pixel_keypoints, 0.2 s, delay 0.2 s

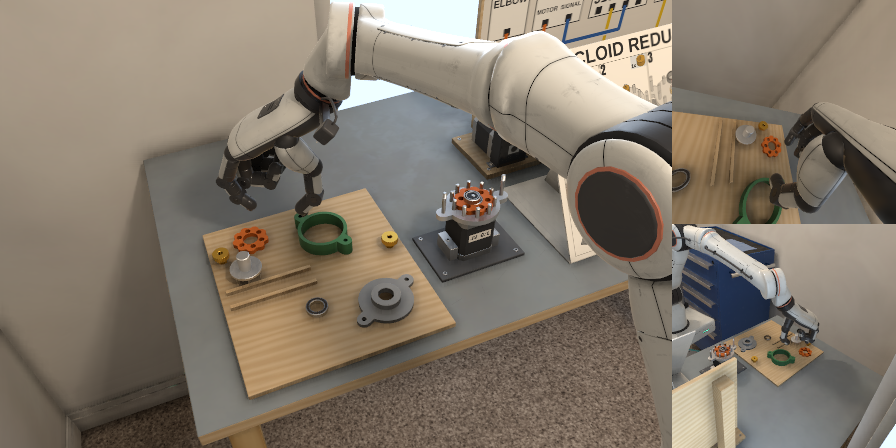R -91 -26 864, 8 73 68, -97 -8 21, 38, tips 21 25 166, 21 107 167, 8 62 105, -14 57 94, -30 56 85. Camera 635, -7 -74 -67

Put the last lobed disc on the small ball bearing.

R400412538432504536397500534t500500500m500500500r500500500l500500500
